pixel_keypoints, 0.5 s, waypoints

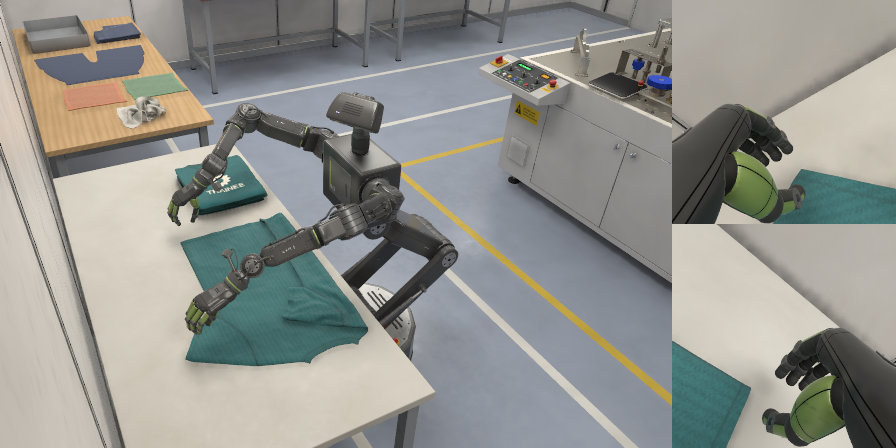R -524 -12 2042, -12 84 54, -88 16 -44, 34, tips 15 22 124, 21 71 125, 4 71 125, -12 72 122, -28 73 109. L -378 277 1639, -32 85 42, 74 -5 67, 35, tips 15 -22 124, 21 -72 125, 4 -72 126, -12 -72 121, -28 -74 109. Base. Camera 1274, 2 -81 -58

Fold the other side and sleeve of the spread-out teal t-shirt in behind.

R349449500358490501341495499t500500500i500500500m500500500r500499500l500500500 L375595500374644501355649498t500500500i500500500m500500500r500501500l500500500 B569492499
